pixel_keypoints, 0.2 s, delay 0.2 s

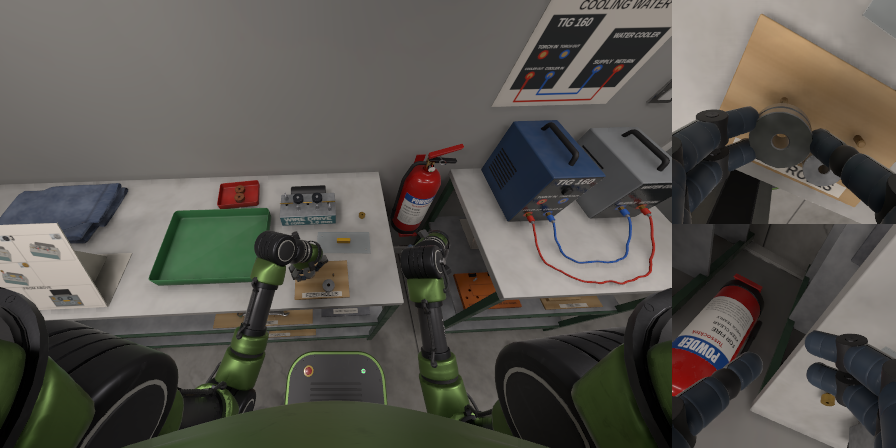R 258 68 768, 5 10 99, -82 57 -2, 27, tips 0 -23 145, 12 22 147, -12 22 146. L -84 150 782, -3 53 85, 90 -34 25, 30, tips 0 24 144, 12 -24 146, -12 -24 146. Base. Head 0 57. Camera 1661, 0 -54 -84

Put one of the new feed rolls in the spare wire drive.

R594530501586526500576537501t500500500i500500500m500500500 L471495528480517528470522537t500483494i500517495m500515495 B500500500 E499499
